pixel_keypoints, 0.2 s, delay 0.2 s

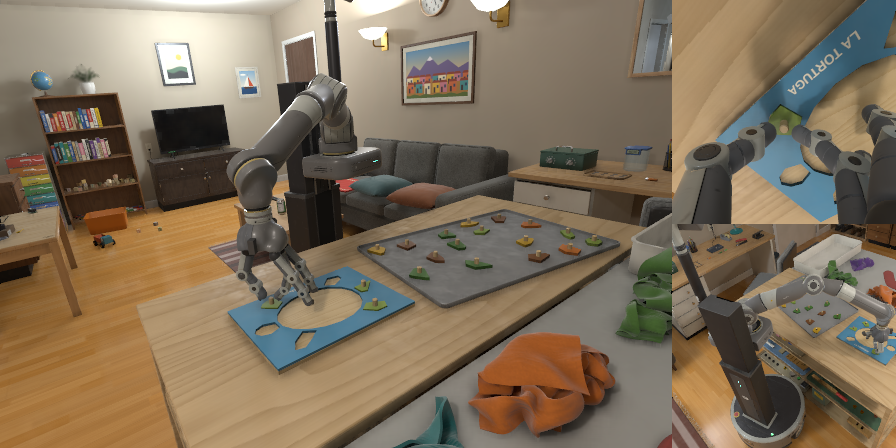R -155 157 899, 8 94 32, 98 -2 -18, 17, tips 0 -21 176, 30 96 176, 0 19 178, -30 100 175. Base. Camera 476, -8 -94 -32

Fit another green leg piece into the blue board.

R448494518445566518463565517t500499500i500525484m500501500r500522485 B500500500
